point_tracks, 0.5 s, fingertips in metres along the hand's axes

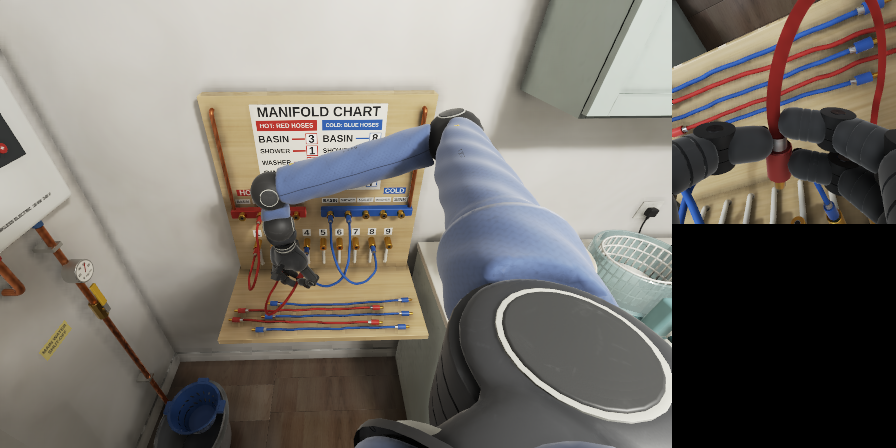R -122 179 962, 8 66 75, -91 -26 32, 6, tips 0 -19 159, 15 5 161, -15 14 161. Base. Head -48 37. Camera 968, 0 -80 -60
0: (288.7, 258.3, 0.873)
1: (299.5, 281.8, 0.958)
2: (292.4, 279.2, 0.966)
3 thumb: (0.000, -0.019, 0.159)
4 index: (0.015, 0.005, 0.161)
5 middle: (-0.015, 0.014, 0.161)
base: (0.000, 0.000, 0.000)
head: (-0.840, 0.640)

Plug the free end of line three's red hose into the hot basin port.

0: (256.3, 232.4, 0.862)
1: (268.5, 257.8, 0.950)
2: (262.6, 256.6, 0.954)
3 thumb: (0.000, -0.010, 0.154)
4 index: (0.015, -0.002, 0.157)
5 middle: (-0.015, 0.006, 0.157)
